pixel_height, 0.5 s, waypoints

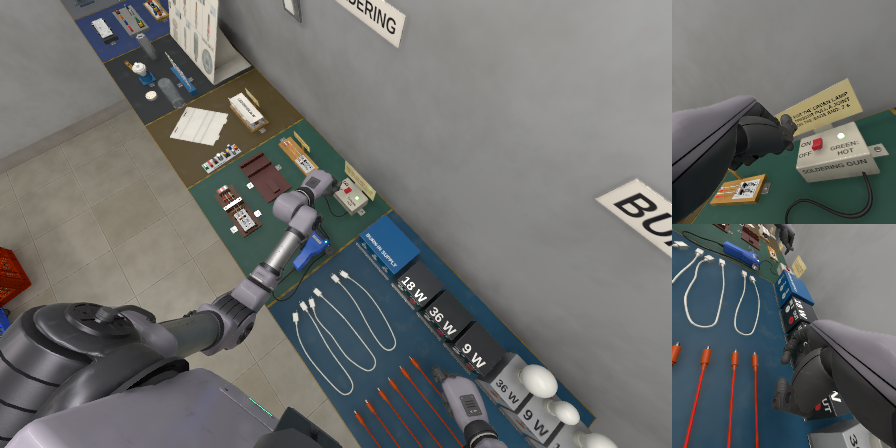R 278 792 -156, 0 100 5, -14 -5 99, 10, tips 15 29 109, 22 64 110, 5 44 74, -11 40 66, -27 38 59. L -15 780 438, 29 89 34, -46 44 -77, 0, tips 41 -76 97, 21 -52 124, 5 -40 64, -11 -37 58, -27 -36 54. Base. Camera 885, 0 93 36, 100 0 0

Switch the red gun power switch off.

R439385093500500500501t500500500i500500500m500500499r500500499l500500500 L342183105510536501500t500500500i500500500m500500500r500500500l499500500 B500500500
